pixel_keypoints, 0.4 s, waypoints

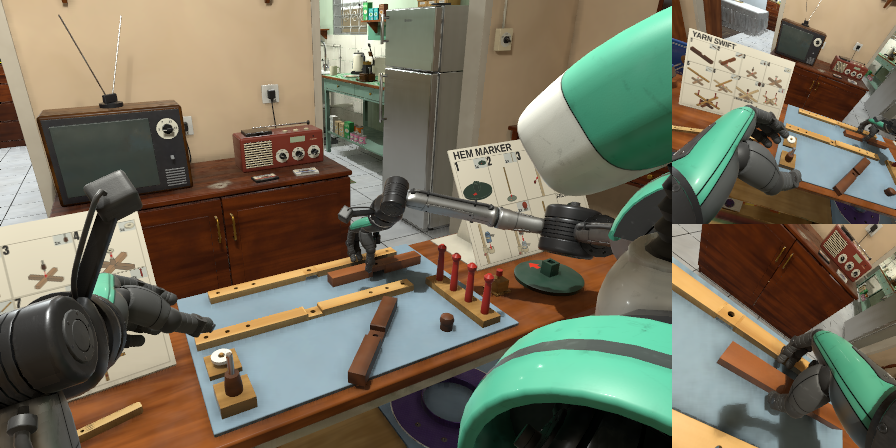R 62 87 1058, 2 91 41, -44 -36 82, 42, tips 15 19 124, 24 75 125, 6 75 125, -10 40 66, -22 39 59. L -158 92 464, 48 29 82, 80 23 -55, 48, tips 15 -15 124, 21 -78 125, 4 -78 125, -12 -79 122, -27 -81 109. Base. Camera 552, -2 -92 -40

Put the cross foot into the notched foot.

R525494507531571509520556504t500502501i500498500m500498500r500501500l501500500 L233603500366648503327617497t500500500i500500500m500500500r500500500 B500500500
